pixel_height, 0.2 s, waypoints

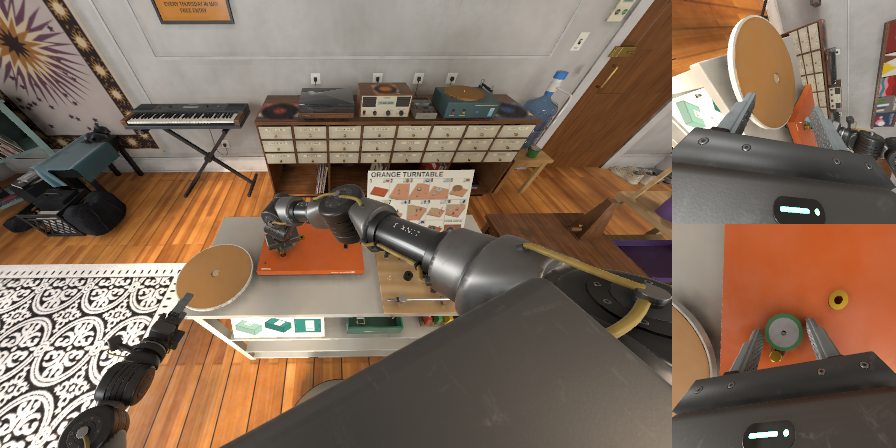R -201 721 515, -13 94 32, 92 0 38, 60. L -449 662 252, -1 38 93, 49 -80 33, 76. Base. Head -24 49. Camera 789, 0 75 66, 100 0 0

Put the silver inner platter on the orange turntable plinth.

R287242097500500500500 L184306127500501500500 B500500500 E503500
